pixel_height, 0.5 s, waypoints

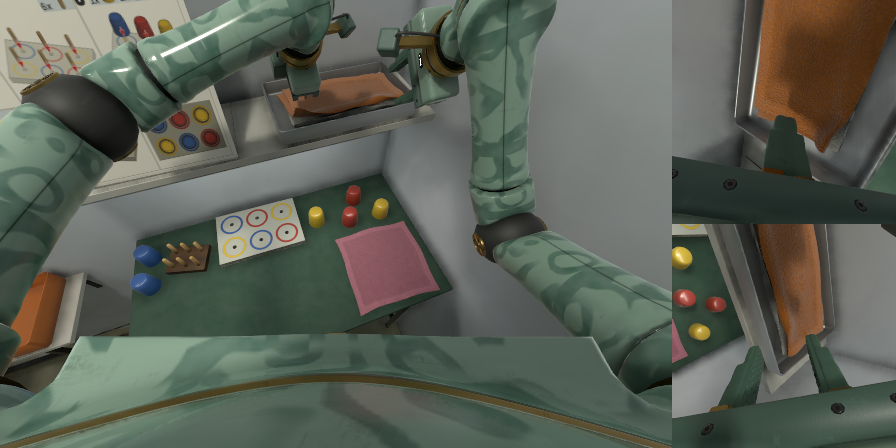R 115 239 450, -24 69 68, -24 -72 65, 45. L -84 277 503, -20 81 55, 26 59 -76, 0. Base. Head 0 58. Camera 747, 0 85 53, 100 0 0

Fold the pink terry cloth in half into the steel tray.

R398082508 L297101443499500499500 B500500500
